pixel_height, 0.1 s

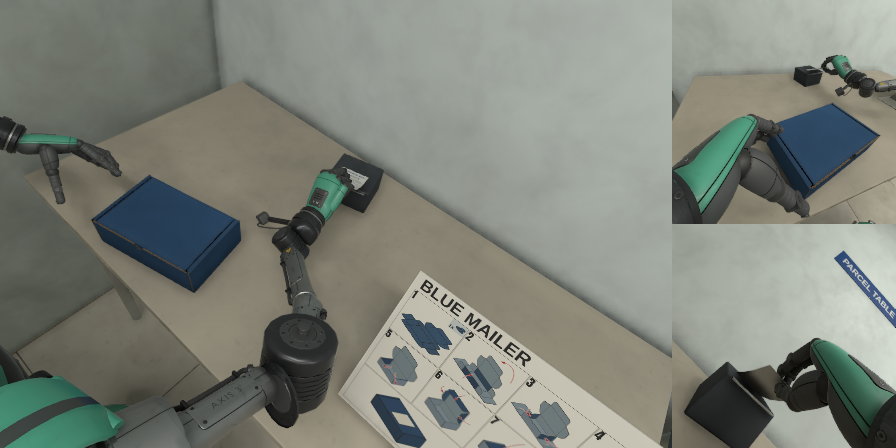R 100 657 676, 57 44 69, 8 -87 49, 0, tips 15 41 123, 23 54 125, 7 51 125, -10 43 56, -22 42 51. L -434 644 592, 52 74 -43, -67 3 -75, 96, tips 15 12 123, 21 -105 124, 4 -106 125, -13 -106 122, -28 -103 103. Base. Camera 775, 10 76 64, 99 -13 0

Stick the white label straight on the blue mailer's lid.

R341179136500500500500t500506498i499496499m499495497r500499500l501500501 L088183131t500500500i500500500m500500500r500500500l500498500 B500500500
